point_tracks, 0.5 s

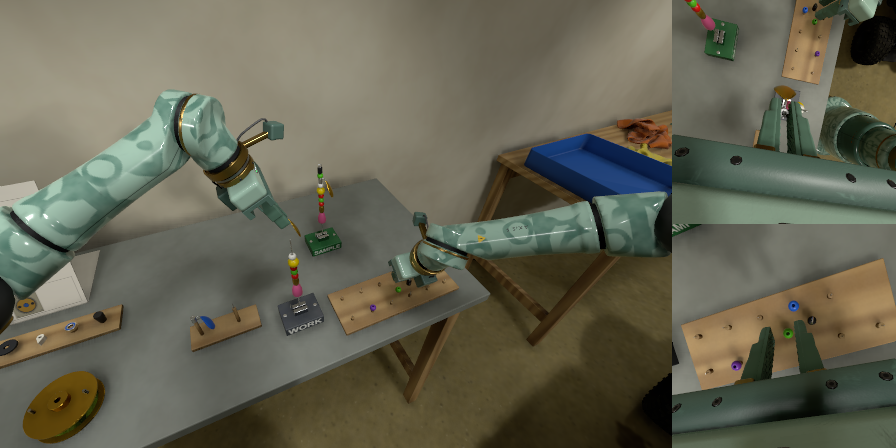R 156 117 692, -16 38 91, 95 -21 25, 24. L -99 -10 529, 41 56 72, 39 61 -69, 9. Base. Camera 1463, 0 -75 -66
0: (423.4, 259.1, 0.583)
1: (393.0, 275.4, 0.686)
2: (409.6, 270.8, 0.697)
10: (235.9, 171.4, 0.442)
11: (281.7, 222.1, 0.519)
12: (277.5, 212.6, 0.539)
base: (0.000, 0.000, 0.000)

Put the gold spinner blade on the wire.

0: (423.4, 259.1, 0.582)
1: (393.1, 275.4, 0.686)
2: (409.6, 270.8, 0.697)
10: (239.5, 177.6, 0.434)
11: (285.3, 227.7, 0.512)
12: (281.3, 218.6, 0.530)
